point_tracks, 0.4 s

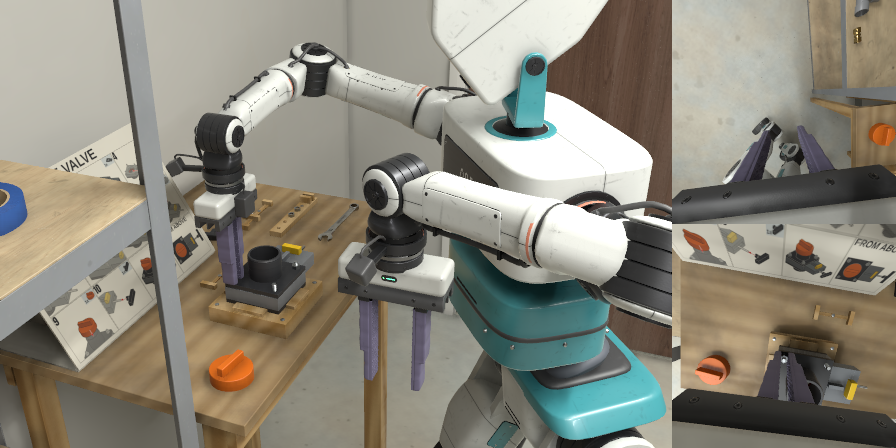R -178 86 1403, 2 89 46, 38 -44 82, 12. L 73 186 1017, 2 88 47, -93 -16 34, 50. Base. Camera 804, -2 -89 -46
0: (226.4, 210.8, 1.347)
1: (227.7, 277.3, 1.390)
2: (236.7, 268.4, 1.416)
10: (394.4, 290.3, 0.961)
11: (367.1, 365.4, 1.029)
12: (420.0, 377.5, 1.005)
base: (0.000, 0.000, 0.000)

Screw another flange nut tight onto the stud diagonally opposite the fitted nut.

0: (226.4, 210.7, 1.347)
1: (226.5, 273.6, 1.401)
2: (238.0, 272.0, 1.405)
10: (394.3, 290.0, 0.961)
11: (367.0, 365.1, 1.028)
12: (419.9, 377.2, 1.005)
